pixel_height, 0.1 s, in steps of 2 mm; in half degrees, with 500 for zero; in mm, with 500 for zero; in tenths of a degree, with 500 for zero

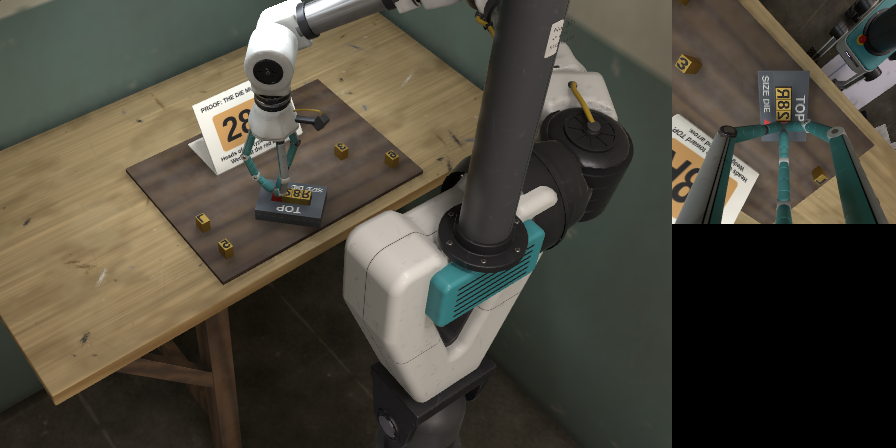R -73 1150 1104, 1 100 0, -62 0 -78, 4, tips 0 -9 200, 7 4 200, -8 4 200. Base. Camera 2010, 2 75 66, 100 -3 0

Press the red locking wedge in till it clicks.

R276185432500500500501t500499501i501500501m500500500
